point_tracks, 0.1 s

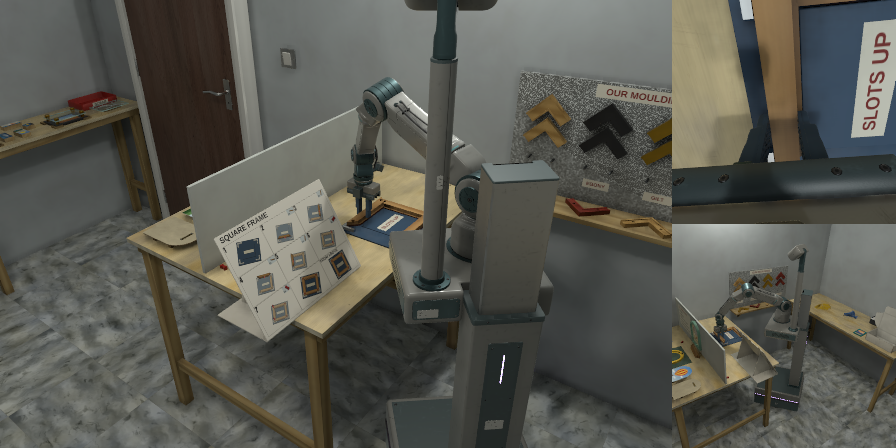R 99 -41 1959, 3 86 50, 79 28 -54, 27. Base. Camera 972, -4 -87 -50
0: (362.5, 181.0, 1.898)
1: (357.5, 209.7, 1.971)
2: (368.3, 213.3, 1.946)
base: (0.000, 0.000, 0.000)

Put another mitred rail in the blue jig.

0: (362.6, 182.6, 1.901)
1: (360.5, 212.3, 1.967)
2: (365.1, 213.8, 1.956)
